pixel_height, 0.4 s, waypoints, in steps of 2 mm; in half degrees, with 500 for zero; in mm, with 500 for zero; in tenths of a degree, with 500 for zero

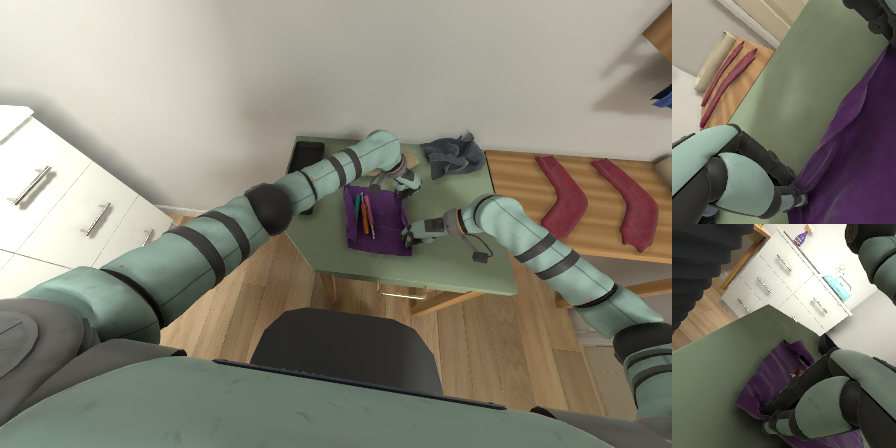R 181 550 233, -18 98 3, -97 -18 13, 0, tips 11 34 106, 19 42 105, 3 41 106. L 185 548 386, -1 99 13, -99 -3 13, 0, tips 15 -34 105, 17 -44 106, 4 -37 105. Base. Camera 1333, -2 88 47, 100 2 0

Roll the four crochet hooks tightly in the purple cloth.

R408243390499500495500t502516494i498490496m501494496 L401194390500500497500t499487495i499511495m500503498 B500500500
